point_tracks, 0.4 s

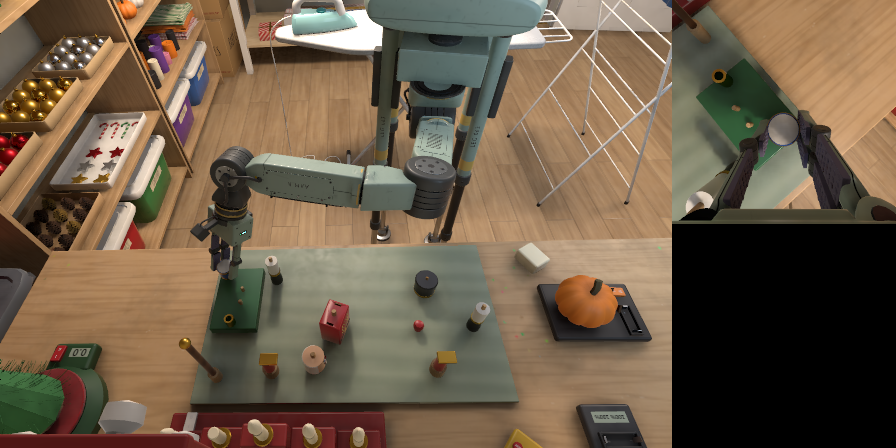R -244 94 847, -21 80 55, -75 -50 43, 33. Camera 1651, -4 -62 -78
0: (229.0, 221.7, 0.780)
1: (233.5, 271.5, 0.835)
2: (218.5, 258.6, 0.858)

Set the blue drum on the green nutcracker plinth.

0: (229.7, 223.3, 0.784)
1: (232.6, 271.5, 0.842)
2: (220.6, 261.2, 0.860)
